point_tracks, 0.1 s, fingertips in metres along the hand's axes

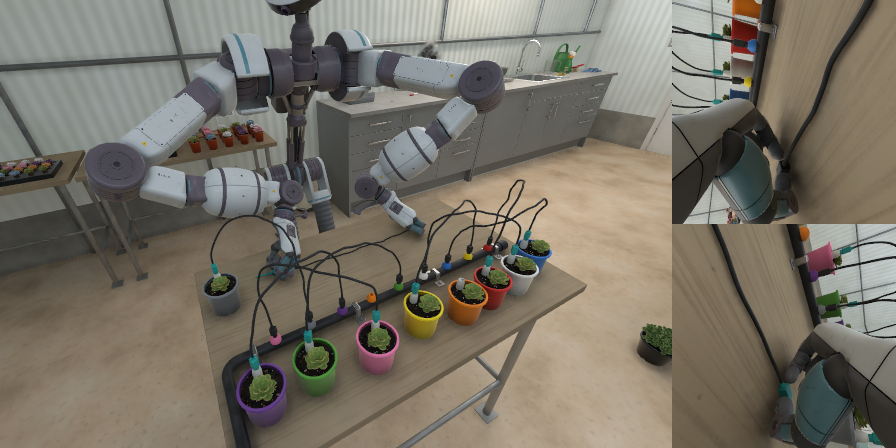R -193 154 938, -51 85 16, 53 45 -72, 10, tips 24 37 133, 26 80 135, 9 54 93. L 295 12 1130, 62 37 70, -54 -44 71, 10, tips 24 -37 133, 26 -80 135, 8 -54 93. Base. Camera 637, -3 -84 -54
0: (291.4, 240.2, 0.919)
1: (270.8, 269.9, 0.949)
2: (274.5, 275.5, 0.928)
3 thumb: (0.024, 0.037, 0.133)
4 index: (0.026, 0.080, 0.135)
5 middle: (0.009, 0.054, 0.093)
10: (399.0, 213.8, 1.047)
11: (411.2, 224.5, 1.141)
12: (417.1, 228.2, 1.120)
13 thumb: (0.024, -0.037, 0.133)
14 index: (0.026, -0.080, 0.135)
15 middle: (0.008, -0.054, 0.093)
base: (0.000, 0.000, 0.000)

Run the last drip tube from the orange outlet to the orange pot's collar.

0: (291.5, 240.7, 0.919)
1: (271.1, 270.7, 0.948)
2: (274.2, 275.4, 0.930)
3 thumb: (0.024, 0.041, 0.134)
4 index: (0.026, 0.077, 0.136)
10: (399.2, 214.0, 1.047)
11: (411.6, 225.1, 1.140)
12: (416.6, 228.3, 1.122)
13 thumb: (0.024, -0.041, 0.133)
14 index: (0.026, -0.077, 0.136)
